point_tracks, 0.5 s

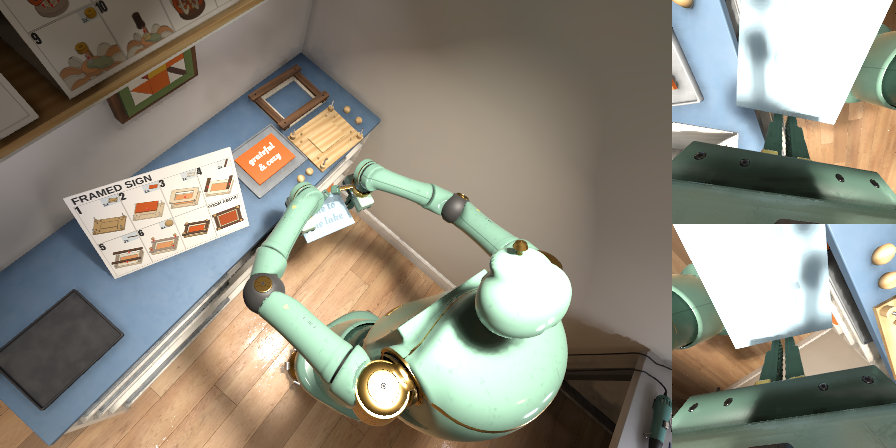R 45 -65 1271, -25 35 90, -44 -87 22, 6. L -126 6 1200, -23 34 91, 44 87 -22, 6. Base. Camera 1986, 24 -35 -90
0: (359.4, 187.7, 1.163)
1: (350.1, 206.8, 1.269)
2: (346.7, 200.2, 1.274)
10: (300.7, 210.5, 1.091)
11: (296.7, 228.4, 1.197)
12: (293.2, 221.1, 1.203)
base: (0.000, 0.000, 0.000)

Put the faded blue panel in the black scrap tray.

0: (358.8, 187.6, 1.163)
1: (349.4, 207.2, 1.267)
2: (345.6, 200.0, 1.274)
10: (301.2, 209.9, 1.092)
11: (297.8, 228.0, 1.198)
12: (294.0, 220.2, 1.204)
base: (-0.041, 0.006, 0.017)
